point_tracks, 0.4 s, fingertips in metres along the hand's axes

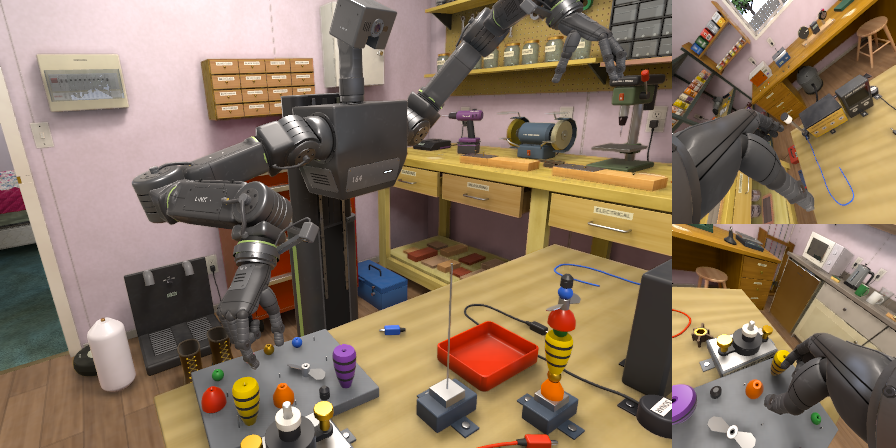R -95 171 550, 30 94 16, -49 30 -82, 25, tips 13 13 104, 13 65 105, 5 36 62, -8 34 56, -18 33 50. L 472 -281 768, 5 95 31, -66 -20 72, 81, tips 13 10 103, 18 -89 104, 3 -90 105, -11 -90 102, -24 -88 86. Base. Camera 419, -5 -95 -31
0: (235.3, 266.9, 0.531)
1: (275.3, 339.4, 0.569)
2: (254.1, 357.8, 0.531)
3 thumb: (0.013, 0.013, 0.104)
4 index: (0.013, 0.065, 0.105)
5 middle: (0.005, 0.036, 0.062)
6 ring: (-0.008, 0.034, 0.056)
7 little: (-0.018, 0.033, 0.050)
10: (592.5, 4.8, 0.731)
11: (555.5, 77.0, 0.804)
12: (614.2, 73.4, 0.732)
13 thumb: (0.013, 0.010, 0.103)
14 index: (0.018, -0.089, 0.104)
15 middle: (0.003, -0.090, 0.105)
16 ring: (-0.011, -0.090, 0.102)
17 little: (-0.024, -0.088, 0.086)
base: (0.000, 0.000, 0.000)

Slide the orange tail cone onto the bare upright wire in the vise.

0: (238.9, 267.6, 0.528)
1: (278.5, 340.8, 0.565)
2: (256.8, 359.2, 0.529)
3 thumb: (0.013, 0.013, 0.105)
4 index: (0.013, 0.066, 0.105)
5 middle: (0.005, 0.037, 0.063)
6 ring: (-0.008, 0.034, 0.055)
7 little: (-0.018, 0.033, 0.051)
10: (592.2, 4.7, 0.731)
11: (555.3, 76.9, 0.805)
12: (613.9, 73.3, 0.732)
